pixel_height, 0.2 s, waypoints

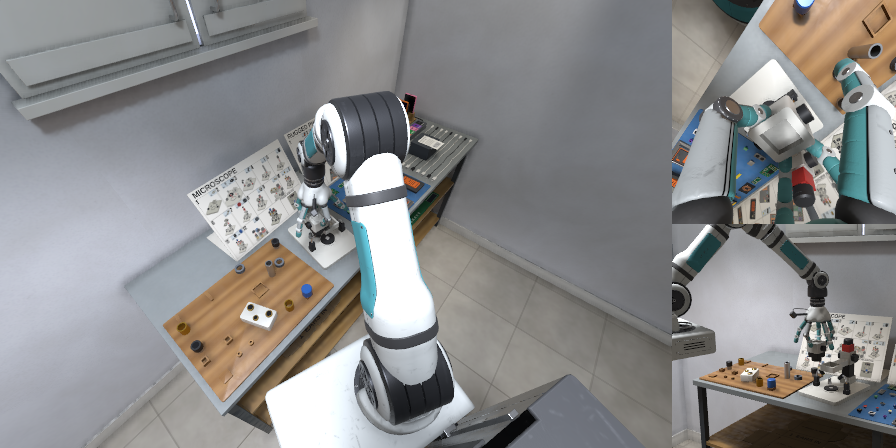R -66 696 642, -1 100 0, -62 0 78, 56, tips 0 -38 146, 89 -29 145, 19 30 145, -19 30 146, -100 -33 140. Base. Camera 904, 0 75 66, 100 0 0

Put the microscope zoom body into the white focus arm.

R325203215500496500485t500530485i500500500m499474490r501474490l500500500 B500500500
